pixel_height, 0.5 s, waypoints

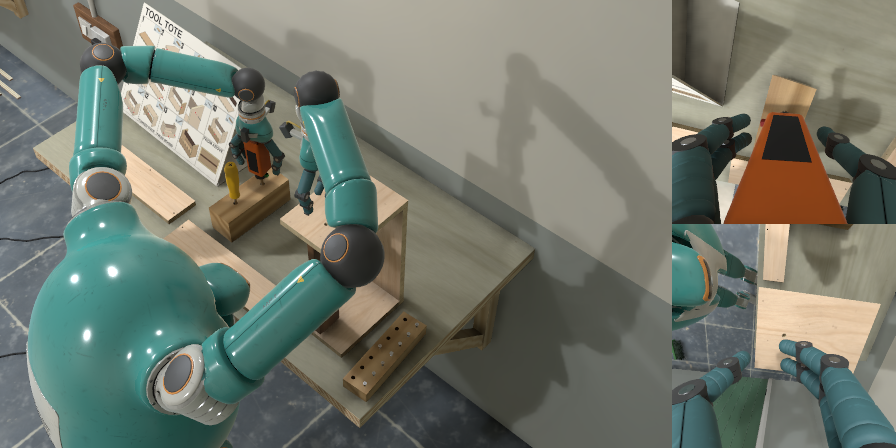R -59 1187 1107, 0 100 0, 55 0 84, 32, tips 0 -46 145, 12 3 147, -12 3 146. L -221 1466 1463, 1 100 0, 86 -1 -51, 73, tips 0 46 146, 12 -44 146, -12 -44 146. Base. Camera 1605, -2 76 65, 100 3 0

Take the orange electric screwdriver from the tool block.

R322191418500500500494t500509501i500502501m500502501 L258162140500500500491t500495500i500505500m500505500
